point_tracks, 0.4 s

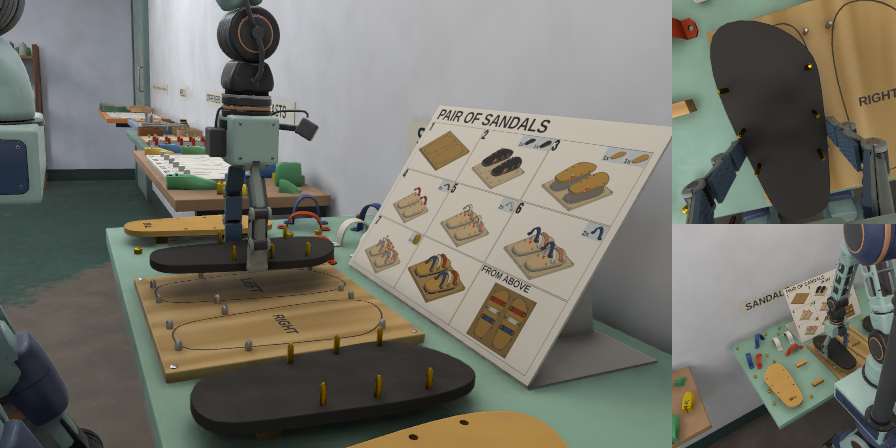R -126 34 795, -5 97 24, 42 24 -88, 106. Base. Camera 283, 5 -97 -23
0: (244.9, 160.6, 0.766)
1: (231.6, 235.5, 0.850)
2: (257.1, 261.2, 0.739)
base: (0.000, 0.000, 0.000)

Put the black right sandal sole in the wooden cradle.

0: (269.0, 180.3, 0.687)
1: (252.8, 261.8, 0.768)
2: (283.1, 292.6, 0.662)
